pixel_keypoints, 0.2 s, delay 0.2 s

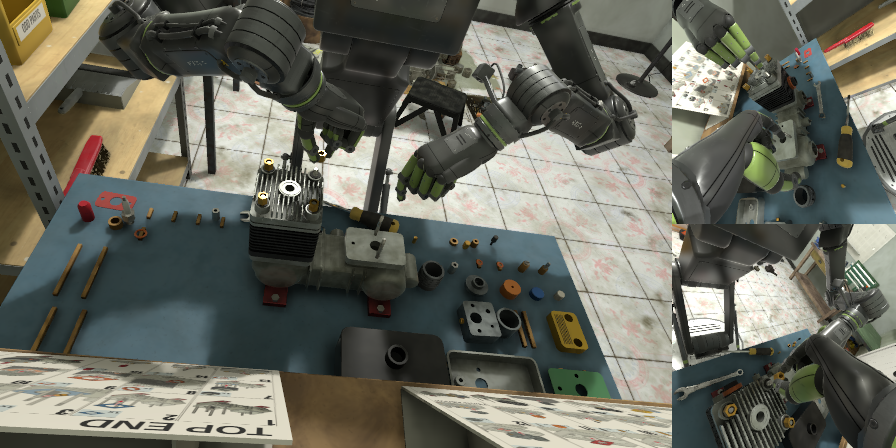R -21 -104 638, -15 64 75, 83 -34 45, 1, tips 16 36 124, 16 59 125, 6 45 63, -10 43 56, -22 41 51. L 144 -53 728, -18 64 75, 94 -12 32, 39, tips 15 -10 124, 15 -84 125, 7 -43 74, -10 -40 66, -21 -39 60. Base. Camera 662, 18 -65 -74

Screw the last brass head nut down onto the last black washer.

R493297508478404509487400506t502513496i502487495m500500500r500500500l500500500 L611367500t500501501i500500500m500500499r500500499l500500500 B500500500
